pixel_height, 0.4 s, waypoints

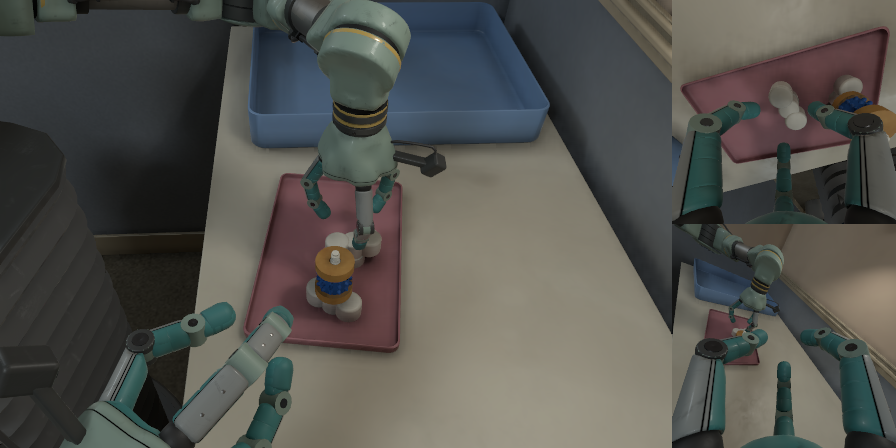R -46 325 205, 51 7 86, 86 -1 -51, 44, tips 0 -30 147, 26 15 147, -26 15 147. L 36 517 516, 0 100 0, 17 0 -98, 62, tips 0 39 147, 33 -20 146, -34 -20 146. Camera 594, 2 72 70, 100 -3 0

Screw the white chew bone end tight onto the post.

R251339271500500500501t500499500i500500500m500500500 L351234043500500500499t500501499i500501500m499500500
